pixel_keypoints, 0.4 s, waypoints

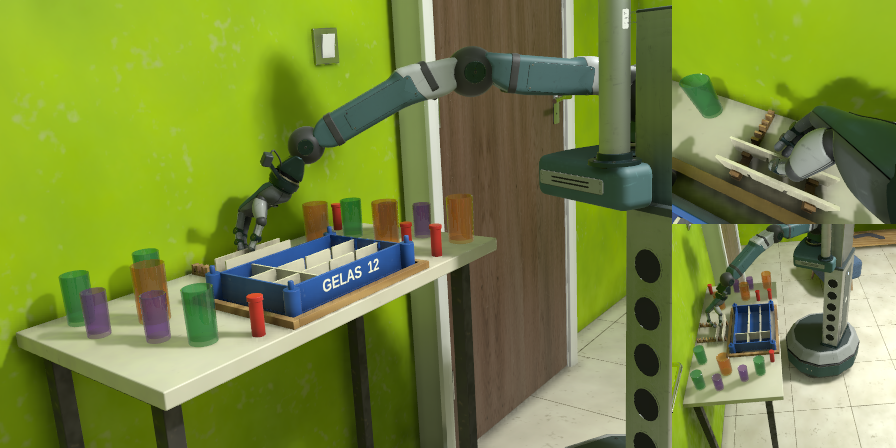R -179 44 1475, -15 94 -30, -70 11 71, 13, tips 15 33 125, 21 61 125, 4 61 125. Base. Camera 411, -8 -97 -22

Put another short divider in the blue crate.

R423456501417537500407539503t500500500i500501500m500500500 B500500500
